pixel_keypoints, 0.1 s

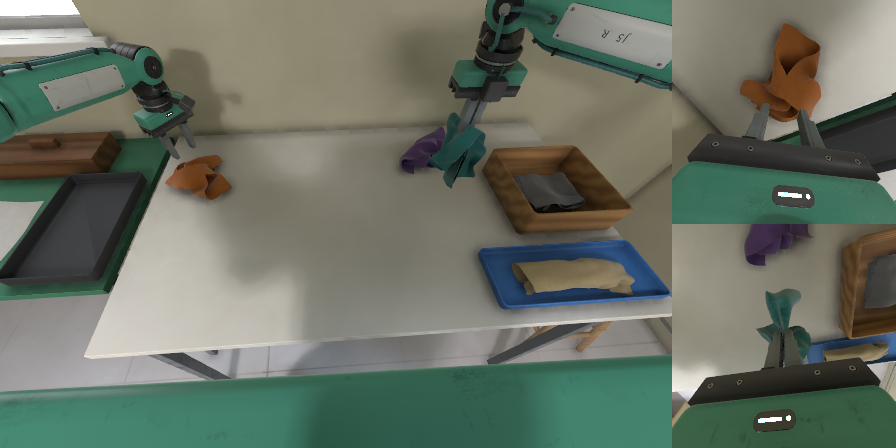R 268 -202 578, 0 60 80, 100 -4 3, 4. L -399 -197 731, 0 59 80, -54 68 -50, 42. Head -3 53. Camera 572, 0 -60 -80

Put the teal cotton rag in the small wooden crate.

R678260493644352494652352494 L324322501337396501357377501
